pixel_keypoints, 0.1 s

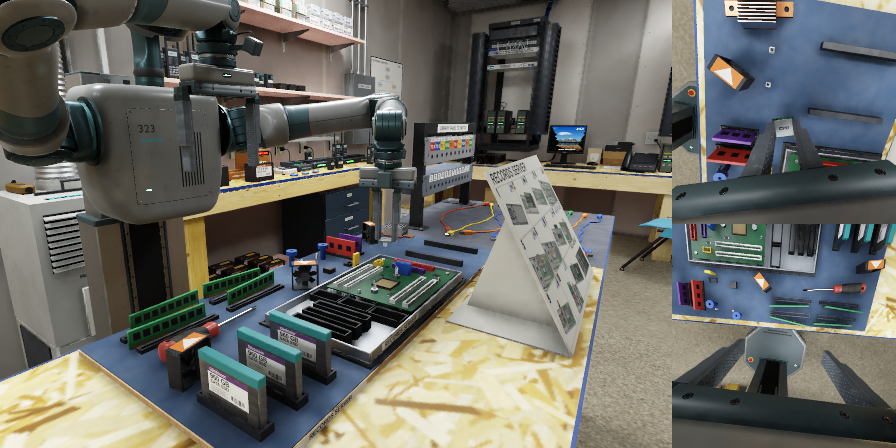R -209 -115 740, 0 97 24, -63 19 -75, 128. L 123 27 971, 0 97 24, 94 7 -32, 29. Camera 325, 0 -97 -24

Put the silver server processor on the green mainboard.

R384306499419403499352411499 L551435428554512439544512423
